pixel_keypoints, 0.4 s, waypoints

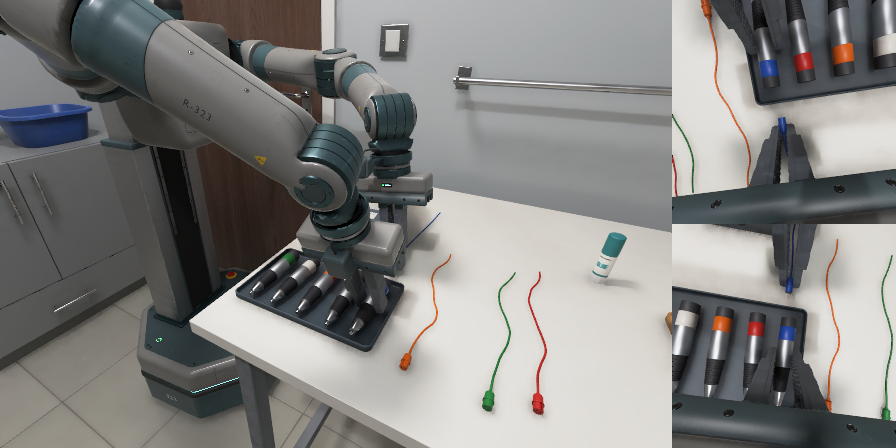R 54 119 518, 25 68 68, 87 15 -47, 23. L 111 69 623, 9 94 33, -86 -9 50, 9. Camera 377, 1 -88 -47

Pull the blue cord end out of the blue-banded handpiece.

R517544505528612494539616515 L553470500552556508562558516
